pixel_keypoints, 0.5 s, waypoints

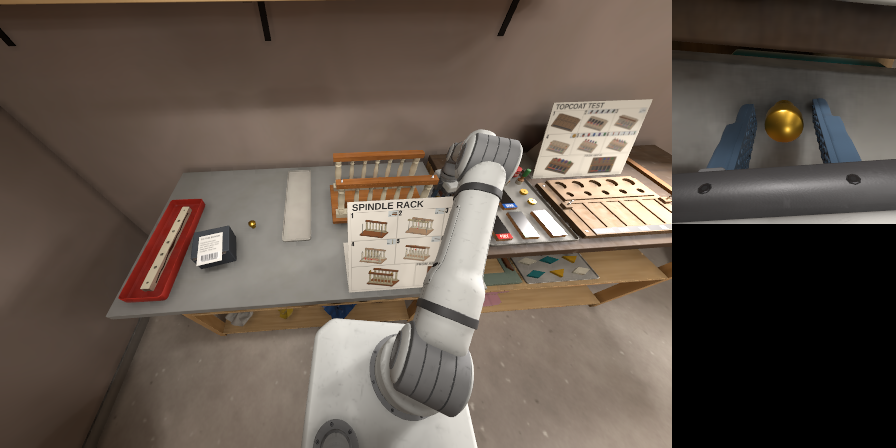R 433 -105 960, 0 62 78, 24 76 -60, 44. Base. Camera 706, 0 -62 -79

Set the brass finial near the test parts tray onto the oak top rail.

R610429501598460487600465514 B500500500
